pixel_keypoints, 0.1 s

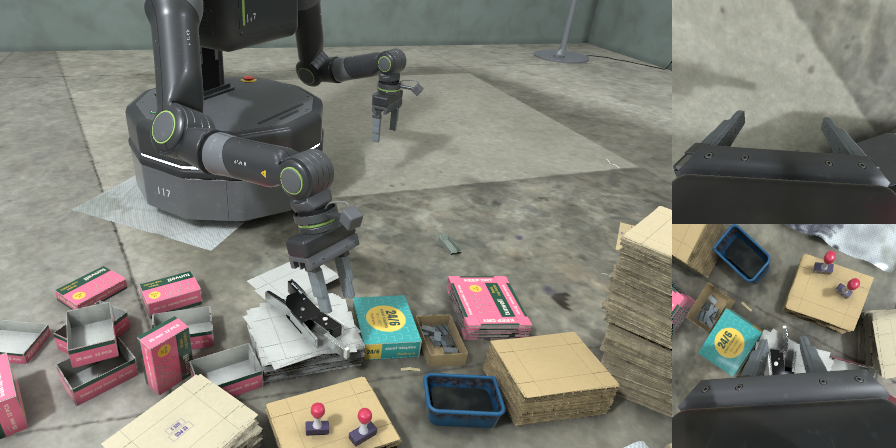R 1 120 850, 22 94 26, -69 34 -63, 44. L 148 -279 1586, -4 86 51, -50 42 -76, 110. Camera 696, 4 -86 -51

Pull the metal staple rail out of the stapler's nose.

R482503500512594500485619500 L551303500
